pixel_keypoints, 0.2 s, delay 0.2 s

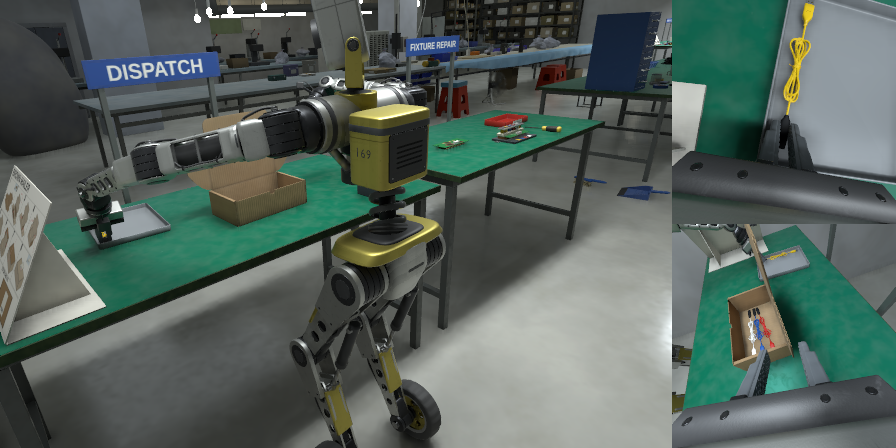R -155 -351 1629, -61 78 -13, -56 -30 77, 40. L -686 41 1316, -24 66 71, 82 -26 52, 12. Base. Camera 552, -4 -92 -40

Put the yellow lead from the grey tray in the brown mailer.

R477320500 L261456482271498481264500485 B500500500
